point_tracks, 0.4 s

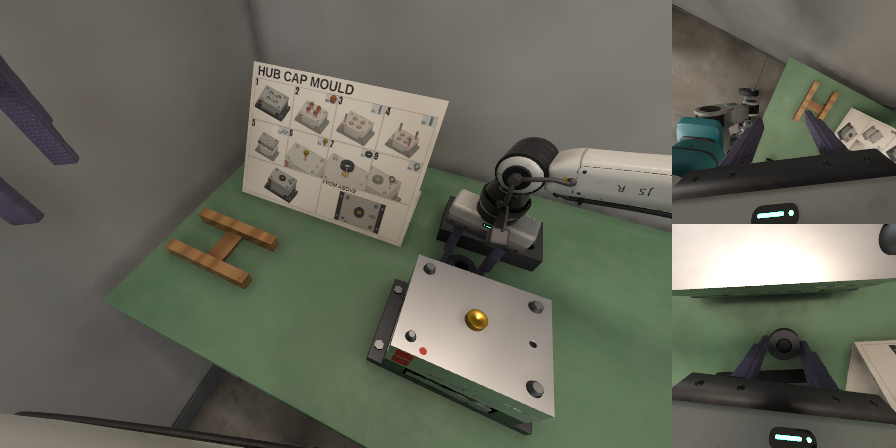R 257 85 592, 0 63 77, -81 -45 37, 57. L -297 -45 292, 0 63 77, -17 -76 63, 77. Base. Head 7 50. Camera 526, 0 -64 -77
0: (484.2, 228.3, 0.499)
1: (479.4, 274.4, 0.578)
2: (442.6, 255.4, 0.606)
10: (-97.6, 47.5, 0.199)
11: (60.6, 149.8, 0.322)
12: (15.0, 214.4, 0.262)
base: (0.000, 0.000, 0.000)
head: (0.116, 0.881)

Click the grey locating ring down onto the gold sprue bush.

0: (486.7, 223.9, 0.490)
1: (479.0, 270.0, 0.571)
2: (446.2, 253.5, 0.595)
head: (0.113, 0.881)
